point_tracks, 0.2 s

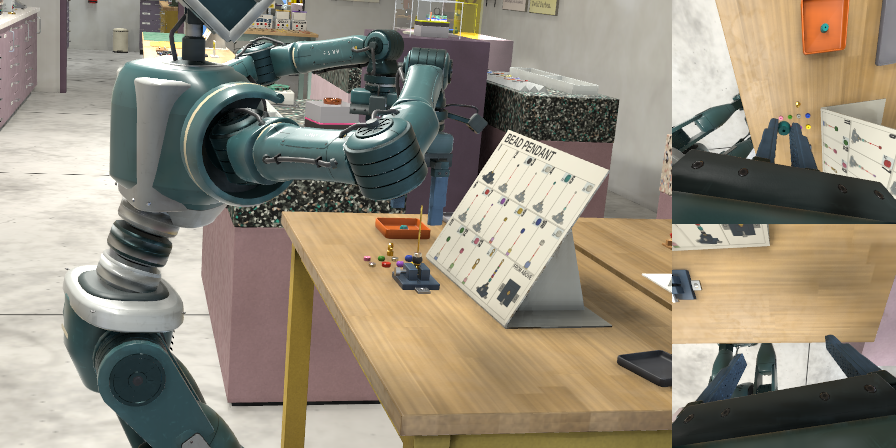R 121 -24 1555, -7 97 22, 40 23 -89, 110. L 79 -144 2044, -7 97 23, 99 10 -14, 17. Base. Camera 1383, 6 -97 -23
0: (421.6, 128.5, 1.529)
1: (395.6, 198.2, 1.613)
2: (435.8, 216.9, 1.498)
10: (379.7, 90.1, 2.017)
11: (384.2, 151.3, 2.042)
12: (365.6, 149.6, 2.047)
base: (0.000, 0.000, 0.000)

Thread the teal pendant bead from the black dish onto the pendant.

0: (421.6, 128.3, 1.529)
1: (395.6, 198.1, 1.613)
2: (435.8, 216.8, 1.498)
10: (380.5, 90.4, 2.012)
11: (384.1, 151.7, 2.037)
12: (367.4, 150.2, 2.042)
